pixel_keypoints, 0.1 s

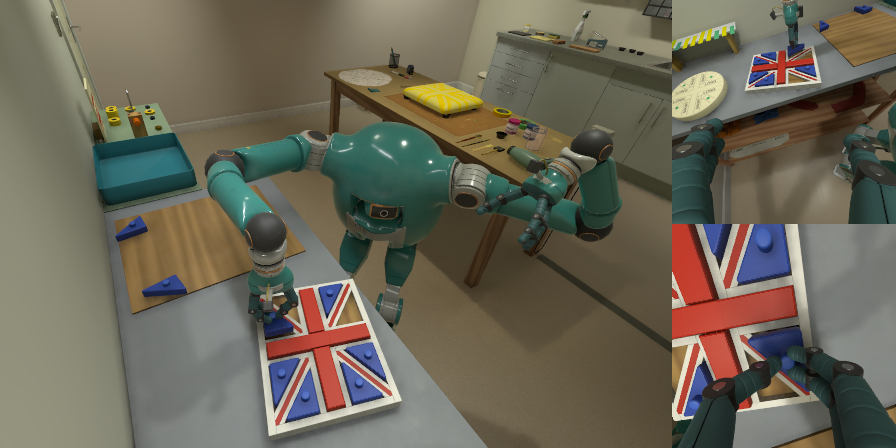R -136 197 758, -5 78 63, -99 5 -13, 5, tips 0 -11 144, 12 12 146, -12 11 145. L 368 0 760, -70 69 17, -25 -46 86, 126, tips 0 75 145, 12 -74 147, -12 -74 147. Base. Camera 709, 5 -78 -63

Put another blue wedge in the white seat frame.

R435576503442632501434633502t500514493i500489496m500491496 L709441500 B500500500
